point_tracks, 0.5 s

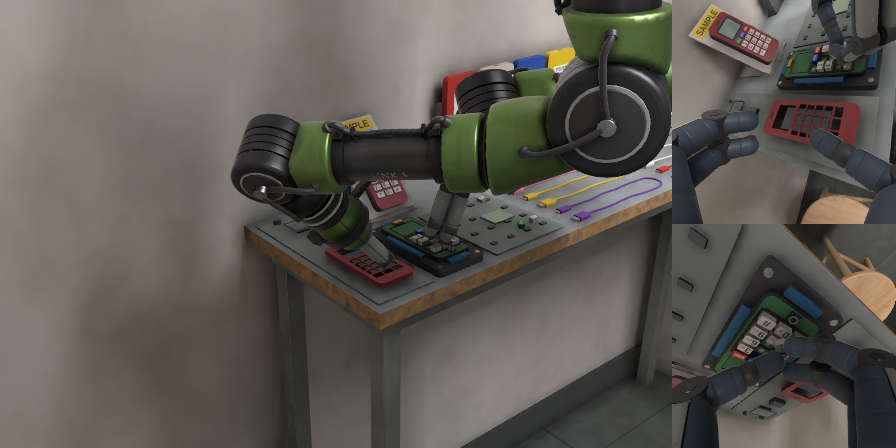R 142 13 1133, -25 83 50, -19 47 -86, 0, tips 0 -9 130, 12 9 131, -12 6 130. L 26 3 1052, 20 11 97, 69 68 -22, 40, tips 0 29 130, 12 -28 131, -12 -28 131. Base. Camera 534, -3 -90 -42
0: (463.1, 159.2, 1.072)
1: (435.6, 229.1, 1.141)
2: (434.4, 235.8, 1.124)
3: (0.000, -0.009, 0.130)
4: (0.012, 0.009, 0.131)
5: (-0.012, 0.006, 0.130)
10: (335.9, 215.0, 0.935)
11: (370.5, 241.4, 1.045)
12: (338.5, 210.1, 1.058)
13: (0.000, 0.029, 0.130)
14: (0.012, -0.028, 0.131)
15: (-0.012, -0.028, 0.131)
base: (0.000, 0.000, 0.000)

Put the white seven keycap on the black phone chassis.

0: (434.6, 157.9, 1.075)
1: (421.4, 233.4, 1.136)
2: (428.5, 239.6, 1.120)
3: (0.000, -0.007, 0.129)
4: (0.012, 0.006, 0.130)
10: (335.9, 215.0, 0.935)
11: (370.4, 241.4, 1.045)
12: (338.5, 210.1, 1.058)
13: (0.000, 0.030, 0.130)
